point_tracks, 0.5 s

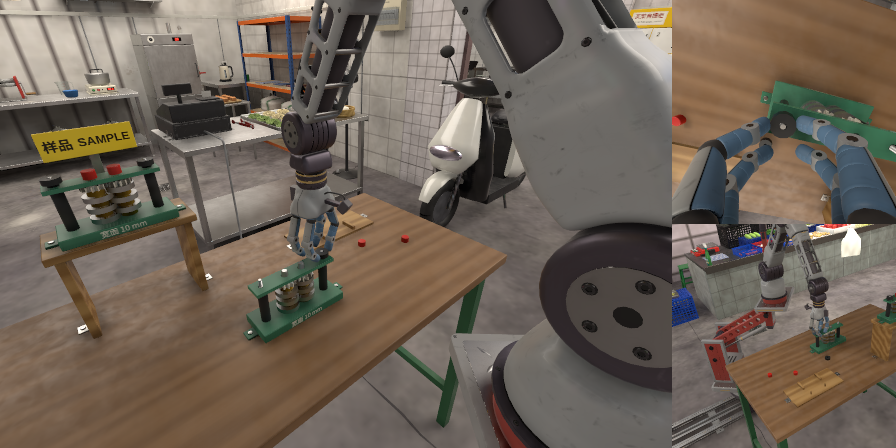R -45 52 714, 1 87 50, -56 42 -71, 27, tips 18 -21 147, 18 21 147, -18 21 147, -18 -21 147. Base. Camera 516, -2 -87 -49
0: (311.5, 196.6, 0.655)
1: (320.7, 242.0, 0.731)
2: (307.5, 252.0, 0.698)
3: (0.018, -0.021, 0.147)
4: (0.018, 0.021, 0.147)
5: (-0.018, 0.021, 0.147)
6: (-0.018, -0.021, 0.147)
base: (0.000, 0.000, 0.000)

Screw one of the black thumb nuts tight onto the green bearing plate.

0: (314.0, 197.3, 0.660)
1: (322.2, 245.2, 0.726)
2: (311.2, 249.2, 0.714)
3: (0.018, 0.008, 0.133)
4: (0.018, -0.018, 0.126)
5: (-0.018, -0.018, 0.127)
6: (-0.018, 0.018, 0.127)
